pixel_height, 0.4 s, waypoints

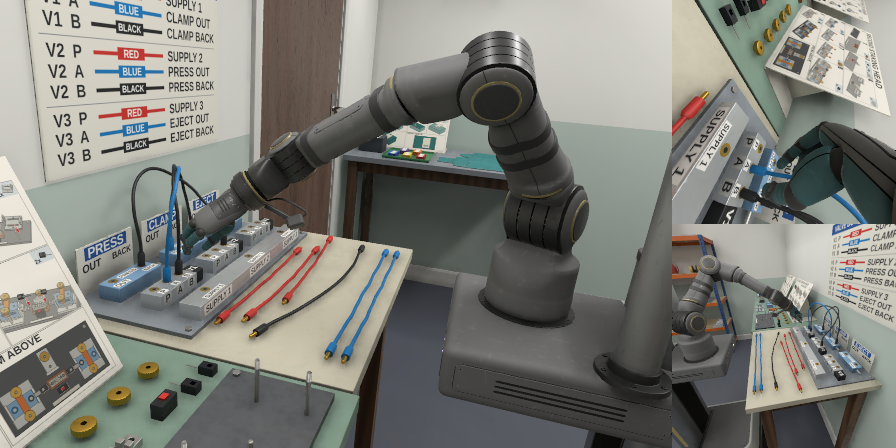R -203 300 745, -45 78 43, -67 2 -74, 11, tips 13 23 105, 13 57 105, 5 37 62. Base. Camera 402, 2 31 95, 100 -7 0

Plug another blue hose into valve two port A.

R254238114512459452499t500500500i499499500m500500500
